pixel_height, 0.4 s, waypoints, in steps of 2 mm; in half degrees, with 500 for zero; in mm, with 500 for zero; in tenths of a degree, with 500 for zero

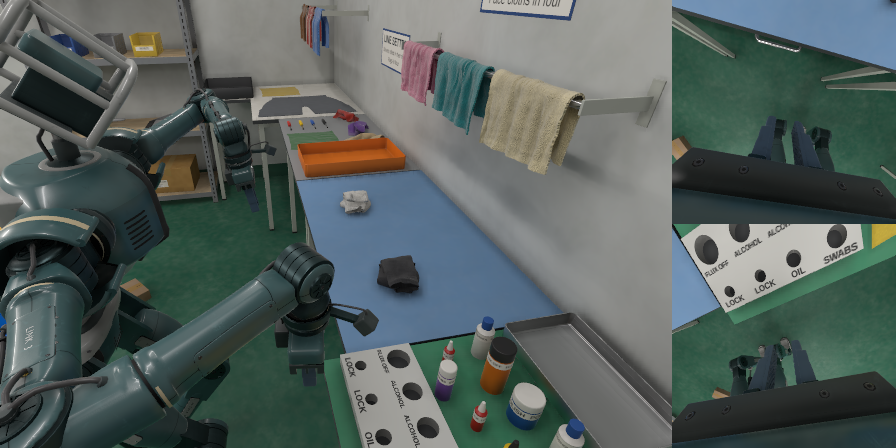R -42 513 402, 0 100 8, 4 8 -100, 22. L -222 499 925, 17 98 4, 21 0 -98, 24. Base. Camera 1472, 0 52 86, 100 0 0

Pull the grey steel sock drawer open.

R309369479 L265209473511548502521 B500500500
